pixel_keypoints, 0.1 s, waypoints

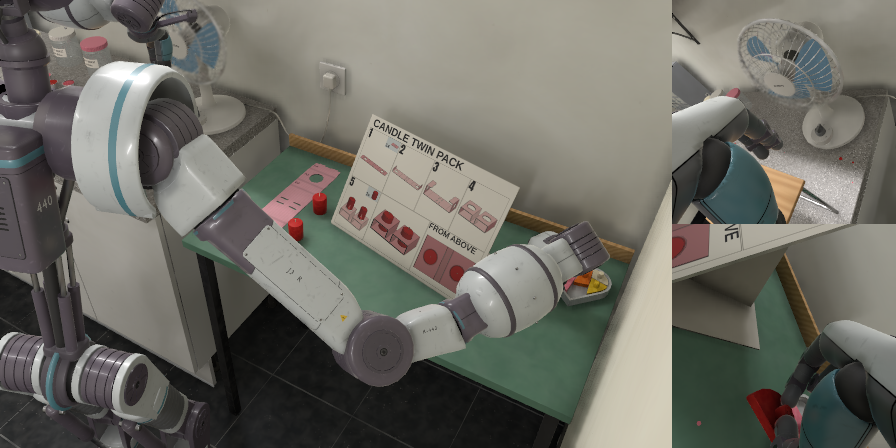R 478 122 1442, 29 66 70, -19 -67 71, 2, tips 24 41 133, 28 70 135, 9 56 79. L -394 -338 1481, 1 75 66, 28 63 -72, 119, tips 21 14 152, 30 -130 154, 6 -130 154. Base. Camera 1911, -1 -75 -66

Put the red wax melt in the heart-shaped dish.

R718507526723562525721555521t501505498i501495498m500500500 L319207501332303500326260501i500500500m500500500 B500500500
